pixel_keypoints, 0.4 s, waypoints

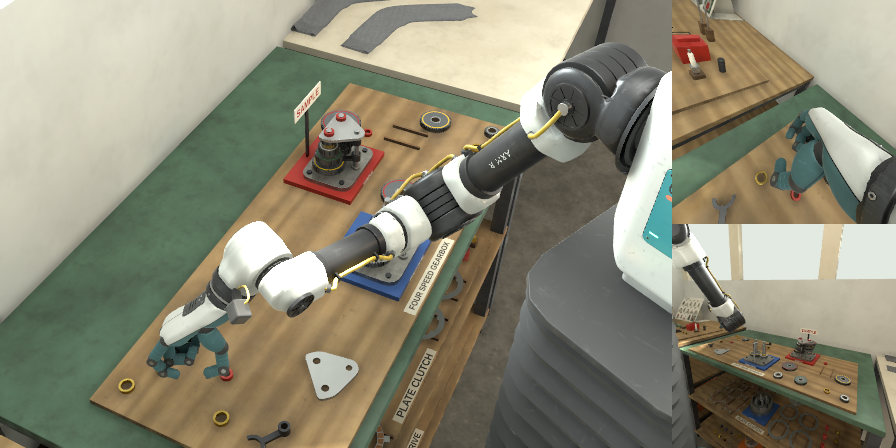R -207 225 1140, 2 89 45, -100 3 -2, 19, tips 16 23 107, 17 71 107, 6 43 74, -10 41 66, -21 39 59. Camera 1074, 1 -71 -70

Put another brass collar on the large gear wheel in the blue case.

R285630575300731568275721575i500500500m500500500r500500500l501500500
